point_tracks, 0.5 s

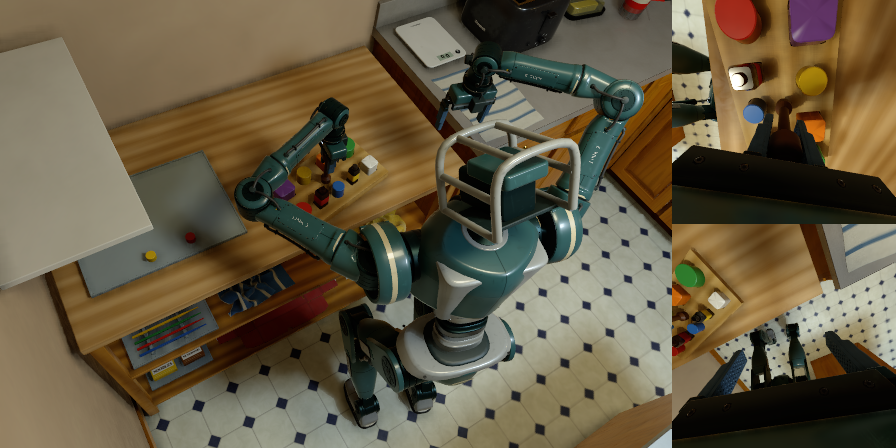R 325 -270 1386, -9 51 85, 95 -20 22, 110. L -24 -169 1492, -9 51 86, -42 -80 43, 30. Base. Camera 1299, 10 -52 -85
0: (473.5, 86.4, 1.284)
1: (436.3, 123.7, 1.372)
2: (481.0, 116.1, 1.401)
10: (329.9, 135.3, 1.389)
11: (323.0, 156.5, 1.503)
12: (330.3, 169.8, 1.481)
base: (0.000, 0.000, 0.000)

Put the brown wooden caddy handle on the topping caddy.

0: (473.4, 86.4, 1.284)
1: (436.3, 123.7, 1.372)
2: (481.0, 116.1, 1.401)
10: (330.1, 135.8, 1.390)
11: (325.2, 160.8, 1.497)
12: (328.2, 166.2, 1.489)
